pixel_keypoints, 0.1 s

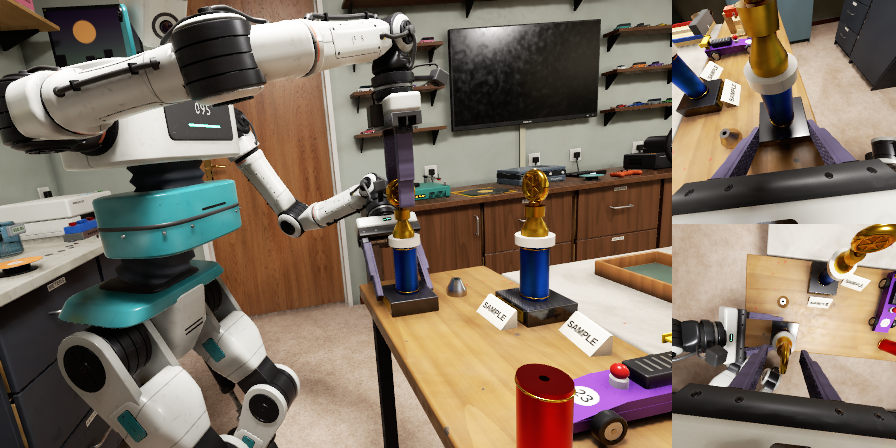R 114 -46 620, 11 97 20, 10 19 -98, 59. L 130 126 681, 15 81 -57, -99 12 -9, 85. Camera 1031, -10 -97 -20

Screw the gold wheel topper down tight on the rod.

R558354500560457470566461533 L552519499543601501589592499
